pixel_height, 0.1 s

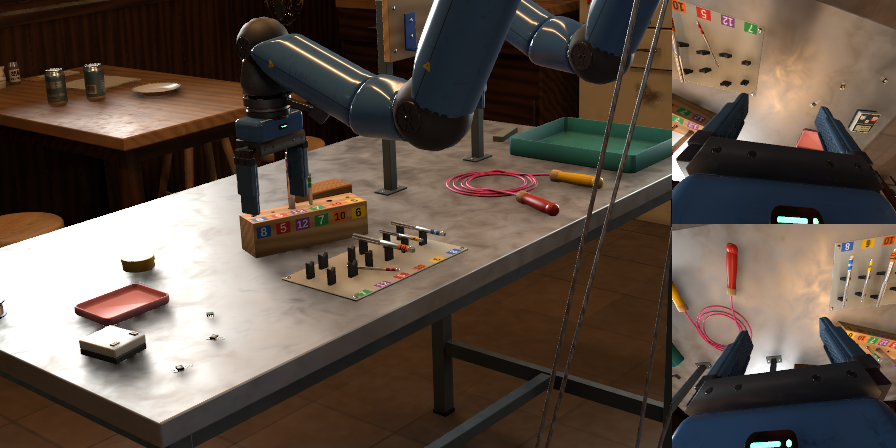R 195 422 1929, 0 100 0, -63 0 -78, 94. L -115 462 1572, 0 100 0, -63 0 -78, 94. Camera 628, -2 31 95, 100 6 0

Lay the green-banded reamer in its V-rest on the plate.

R460106206 L274196166500500500460
